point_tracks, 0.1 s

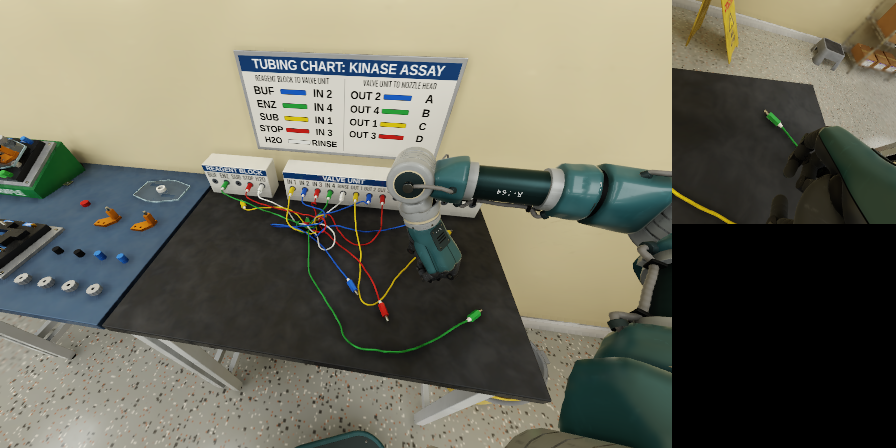R 185 87 520, -8 53 84, 68 65 -35, 10, tips 18 29 107, 18 65 108, 6 43 74, -10 40 66, -21 39 60. Base. Head -12 46. Camera 535, 0 -69 -72
0: (450.0, 236.6, 0.419)
1: (417.5, 259.4, 0.526)
2: (428.8, 269.4, 0.515)
3: (0.018, 0.029, 0.107)
4: (0.018, 0.065, 0.108)
5: (0.006, 0.043, 0.074)
6: (-0.010, 0.040, 0.066)
7: (-0.021, 0.039, 0.060)
base: (0.000, 0.000, 0.000)
head: (-0.202, 0.804)

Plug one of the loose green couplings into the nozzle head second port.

0: (465.0, 261.5, 0.399)
1: (434.1, 278.8, 0.508)
2: (446.2, 289.8, 0.495)
4: (0.018, 0.065, 0.107)
6: (-0.010, 0.040, 0.065)
